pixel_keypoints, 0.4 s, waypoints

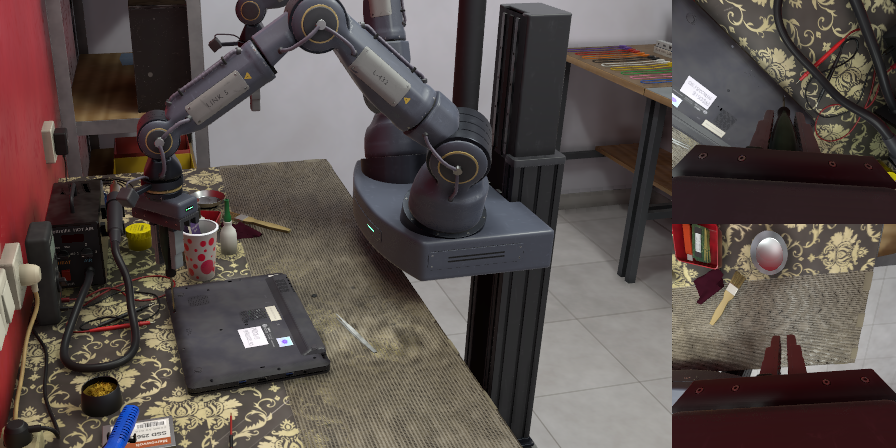R -190 -280 1887, -1 91 40, -24 -39 89, 8. L -289 60 1385, 0 92 39, -84 -22 50, 26. Base. Camera 747, 1 -91 -41

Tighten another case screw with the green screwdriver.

R417246500420325498418318502 L328456501334547500332556503 B500500500
